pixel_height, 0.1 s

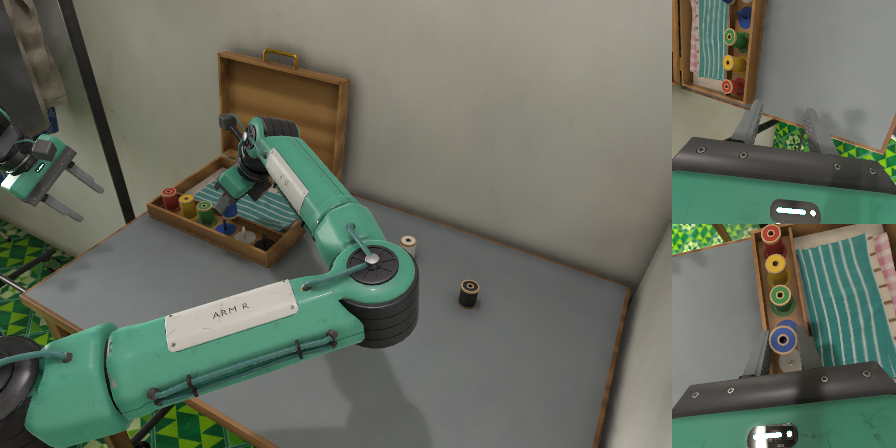R -209 582 830, -50 81 30, 51 0 86, 30. L -445 534 760, 44 86 27, -45 47 -76, 51. Base. Camera 676, 0 61 79, 100 0 0

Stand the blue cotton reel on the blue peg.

R223202087500500500497 L085201142 B500500500
